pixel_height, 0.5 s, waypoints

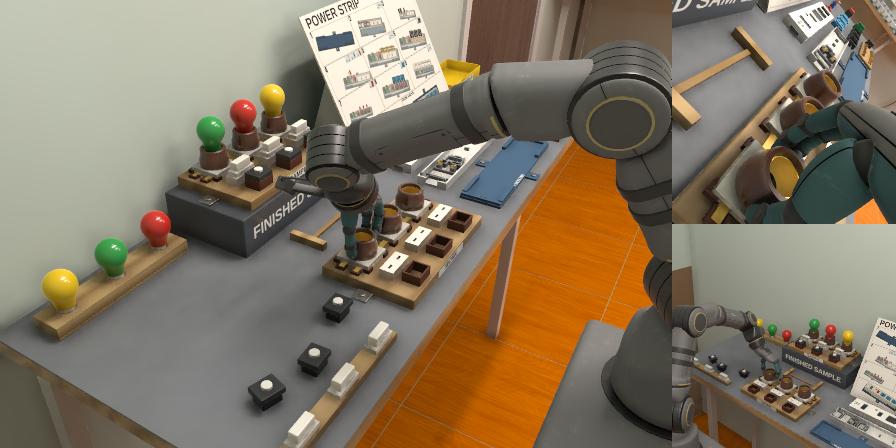R 37 531 770, -1 100 0, 50 0 87, 40, tips 12 13 104, 20 65 105, 6 66 105. Base. Camera 578, 0 54 84, 100 0 0

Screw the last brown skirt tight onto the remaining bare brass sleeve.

R361242046499559499485t504517497i499491499m499491498 B500500500
